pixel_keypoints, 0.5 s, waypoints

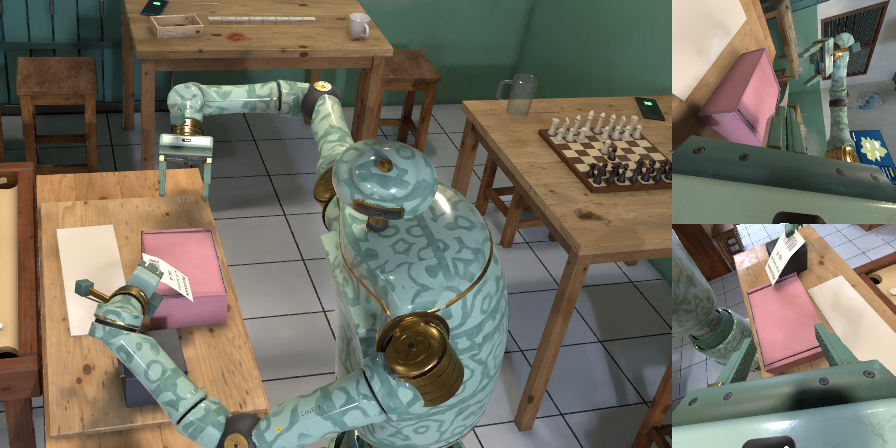R -319 -68 1898, 0 96 -30, -99 -4 -14, 79. L -348 89 1691, 8 -38 92, 54 -76 -36, 0. Base. Camera 1248, 12 -82 -57

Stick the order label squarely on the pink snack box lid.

R351372500 L335517558350487558345494555 B500500500
